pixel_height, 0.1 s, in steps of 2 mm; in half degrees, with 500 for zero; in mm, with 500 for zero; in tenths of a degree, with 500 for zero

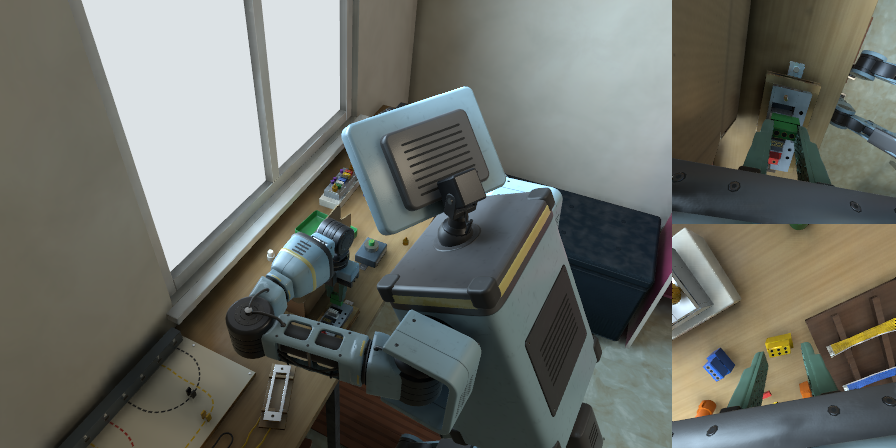R 160 1105 1504, 0 100 1, 68 0 73, 39. L -9 1057 897, 0 100 -1, 88 -1 -47, 25. Base. Camera 1941, -1 67 74, 100 1 0

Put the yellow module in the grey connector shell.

R383170418 L334297433500500500475 B500500500
